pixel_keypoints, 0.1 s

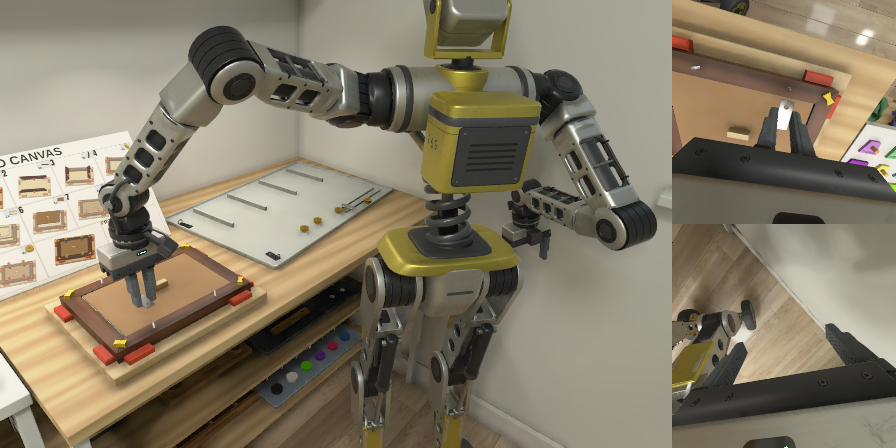R 512 101 1260, 16 86 48, 94 -29 19, 110. L -360 136 868, -4 88 47, -65 33 -69, 17. Base. Camera 637, 4 -89 -46

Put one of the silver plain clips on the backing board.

R687497500 L298527501303613507313606493 B500500500
